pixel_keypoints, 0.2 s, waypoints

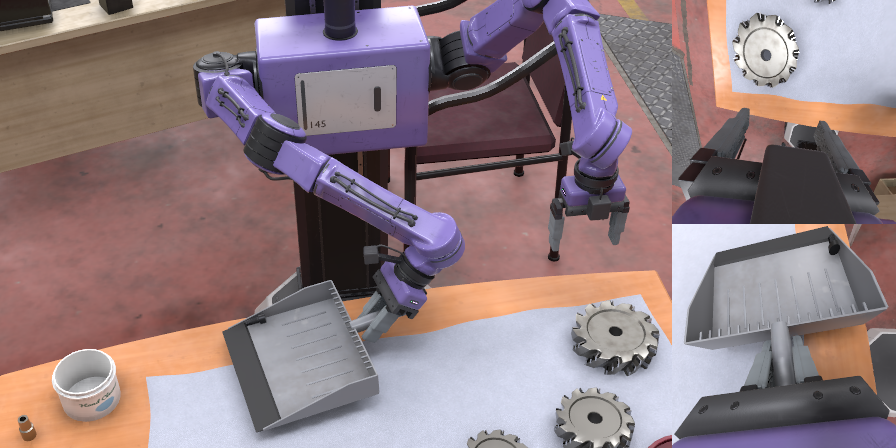R 57 183 1677, -55 75 37, -32 -60 73, 26. L 426 24 1634, 4 76 65, -99 10 -6, 94. Camera 2031, -4 -76 -65

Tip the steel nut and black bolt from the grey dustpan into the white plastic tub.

R574601517539683518532662513 L754438500
